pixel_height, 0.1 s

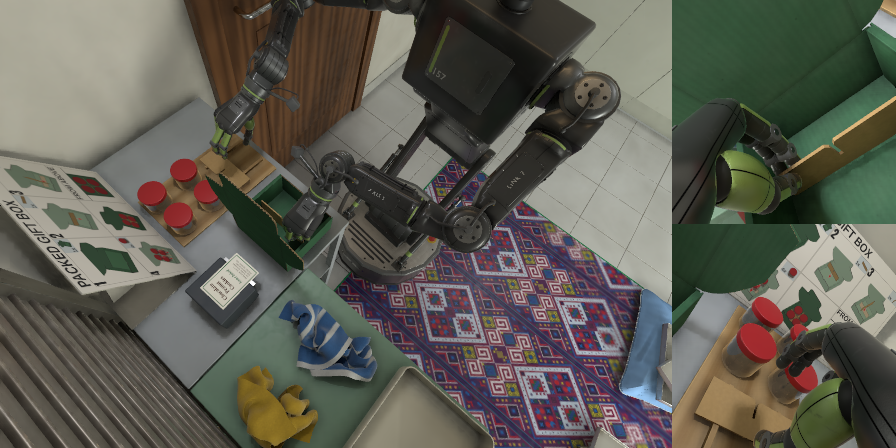R -192 746 530, -20 96 -16, -66 -26 -71, 60, tips 15 9 125, 23 85 126, 6 85 126, -10 40 67, -21 39 60. L -23 807 325, -4 100 -5, 65 6 76, 0, tips 15 -40 124, 24 -53 125, 7 -53 125, -10 -42 56, -22 -42 51. Base. Camera 872, 9 91 40, 100 -10 0

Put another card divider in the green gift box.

R226145115510497486501t500500500i500500500m500500500r500500500l500500500 L296230065500500500500t502483493i498508497m499509495r500500500l501501501
